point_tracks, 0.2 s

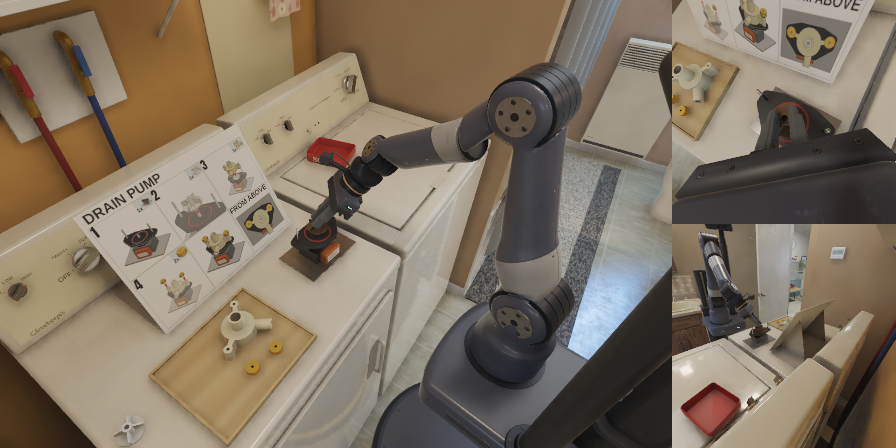R -45 -11 946, -64 60 49, -10 -69 72, 16. Camera 757, 0 -73 -69
0: (349.1, 186.3, 0.888)
1: (316.7, 223.6, 0.934)
2: (315.7, 213.3, 0.959)

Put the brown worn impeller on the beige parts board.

0: (347.8, 179.1, 0.866)
1: (314.3, 215.3, 0.917)
2: (313.8, 209.5, 0.932)
